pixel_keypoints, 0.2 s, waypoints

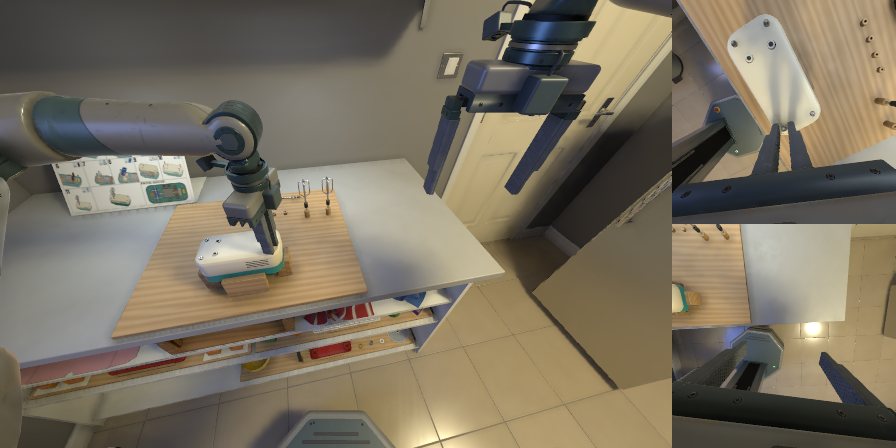R 225 -65 370, 0 73 69, 100 0 0, 128. L -151 48 514, 0 73 69, 17 -68 72, 15. Base. Camera 1401, 0 -73 -69

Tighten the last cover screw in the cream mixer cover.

R673322500 L421468500437522500431538500 B500500500
